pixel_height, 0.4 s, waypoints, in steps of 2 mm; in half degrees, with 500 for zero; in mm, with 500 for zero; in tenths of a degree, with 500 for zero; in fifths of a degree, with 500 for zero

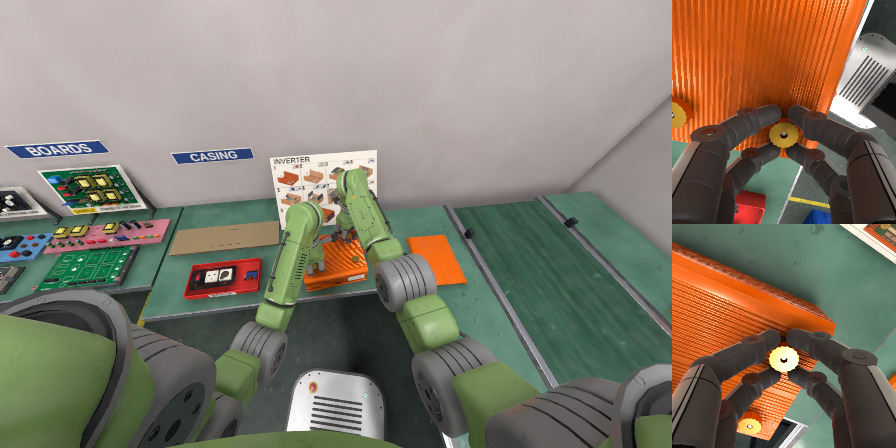R 48 679 479, 0 100 0, 80 0 60, 5, tips 18 -10 147, 18 10 147, -18 10 147, -18 -11 147. L -76 679 354, 0 100 -1, 37 0 -93, 5, tips 19 10 146, 18 -11 147, -18 -11 147, -18 10 147. Base. Head 7 52. Camera 1603, 0 79 62, 100 0 0

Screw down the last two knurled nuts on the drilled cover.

R348235462500467500495t500508499i500491498m500493498r500508498 L312265462500467500495t500494499i500508497m500508497r500492497 B500500500
